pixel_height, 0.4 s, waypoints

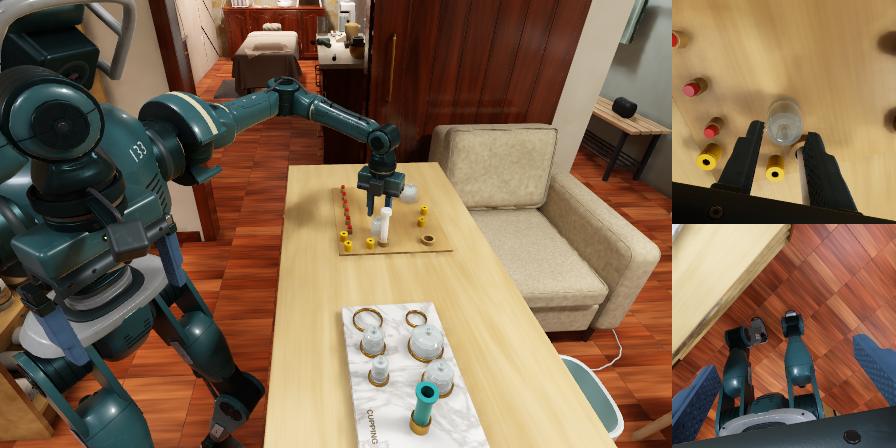R -215 306 286, 0 100 0, -48 0 -88, 110. L 115 561 867, 0 100 1, 90 0 -43, 34. Base. Camera 637, 0 57 82, 100 0 0

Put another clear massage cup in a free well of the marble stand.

R129308331500500500500 L377215068500501499500 B500500500
